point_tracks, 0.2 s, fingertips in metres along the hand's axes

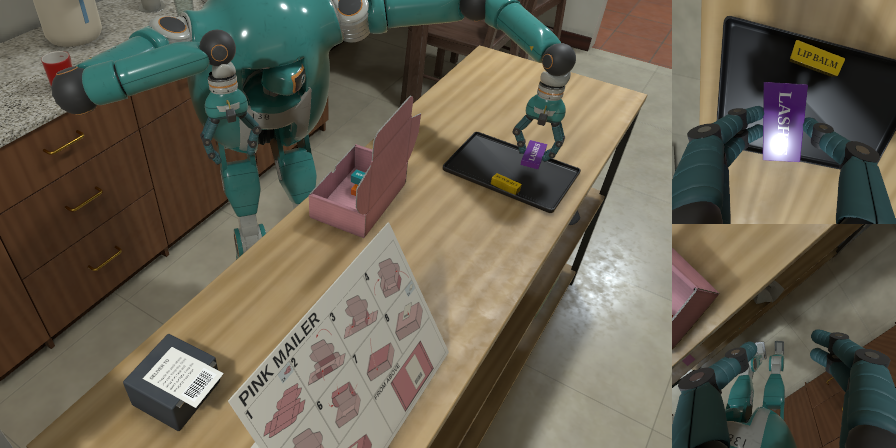R -229 -160 1394, 5 84 55, -94 22 -26, 60, tips 0 -39 146, 12 38 147, -12 38 147. L 493 -182 1553, -5 81 58, -90 -28 32, 40, tips 0 28 145, 12 -29 146, -12 -29 146. Base. Camera 995, 0 -74 -68
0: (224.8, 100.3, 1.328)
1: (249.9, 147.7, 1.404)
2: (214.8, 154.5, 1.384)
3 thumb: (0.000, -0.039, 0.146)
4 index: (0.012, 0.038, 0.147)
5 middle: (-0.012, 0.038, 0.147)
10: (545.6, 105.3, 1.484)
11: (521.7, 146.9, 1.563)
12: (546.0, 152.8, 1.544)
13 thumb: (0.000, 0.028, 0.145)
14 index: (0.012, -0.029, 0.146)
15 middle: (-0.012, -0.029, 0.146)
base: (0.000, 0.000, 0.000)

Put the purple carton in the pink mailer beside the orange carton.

0: (224.8, 100.3, 1.329)
1: (249.9, 147.7, 1.405)
2: (214.6, 154.5, 1.384)
3 thumb: (0.000, -0.039, 0.145)
10: (525.7, 94.3, 1.483)
11: (507.6, 136.9, 1.563)
12: (526.4, 139.5, 1.553)
13 thumb: (0.000, 0.021, 0.143)
14 index: (0.012, -0.022, 0.146)
15 middle: (-0.012, -0.022, 0.145)
